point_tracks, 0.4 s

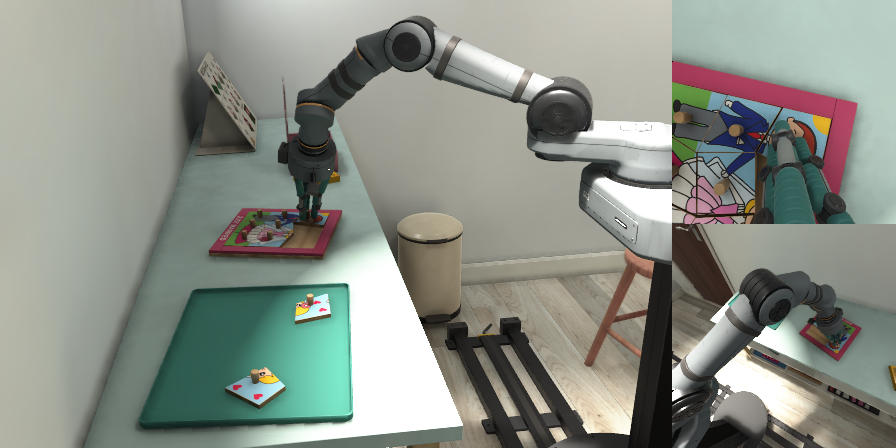R -65 -29 1594, -8 67 73, 69 -49 53, 16. Base. Camera 614, -5 -92 -38
0: (309.6, 172.6, 1.506)
1: (301.1, 214.3, 1.585)
2: (312.2, 206.7, 1.604)
base: (0.000, 0.000, 0.000)

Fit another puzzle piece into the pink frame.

0: (309.5, 170.6, 1.505)
1: (299.2, 213.7, 1.580)
2: (313.7, 203.8, 1.605)
